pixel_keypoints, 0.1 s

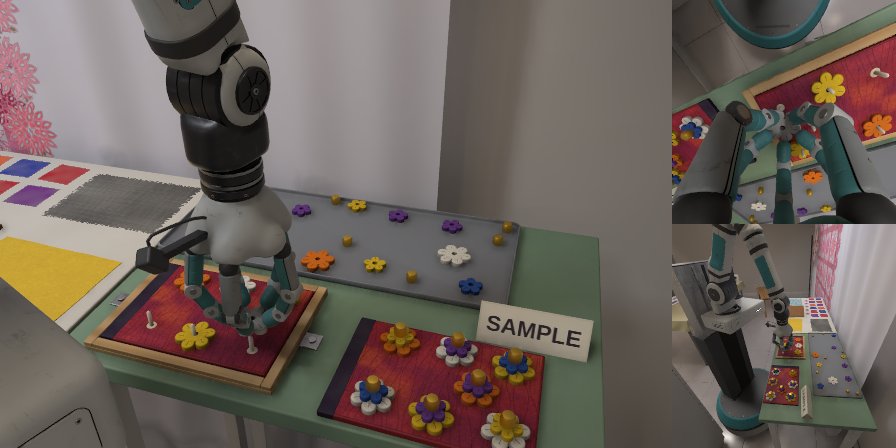R -92 91 661, 3 84 54, 11 -54 84, 30, tips 0 -22 146, 22 -7 147, 13 19 146, -14 19 146, -22 -7 147. Base. Camera 491, -3 -85 -53

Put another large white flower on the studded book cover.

R398496493408653502415622484t500502499i495502498m498497498r503497499l505501498 B500500500
